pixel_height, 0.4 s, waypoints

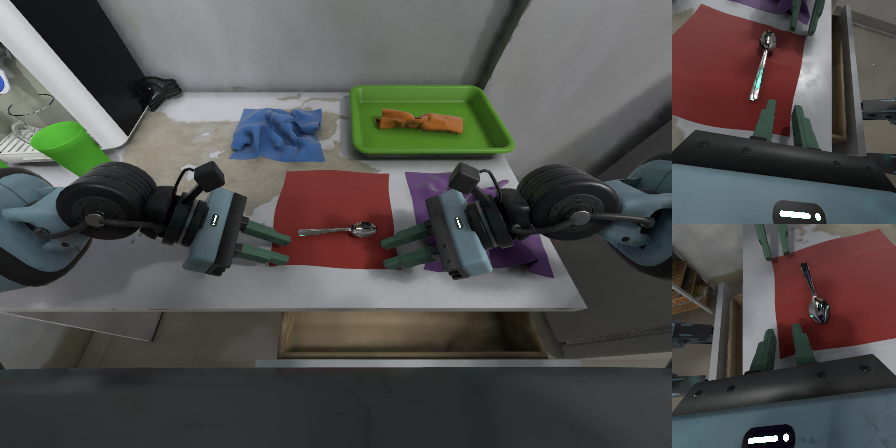R 87 340 164, -79 62 -1, -1 1 100, 24. L -89 343 172, 78 62 1, 1 1 -100, 24. Base. Head 0 57. Camera 495, 0 84 54, 100 0 0

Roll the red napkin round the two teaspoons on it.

R388255140501500496500 L282251139499500503500 E499499
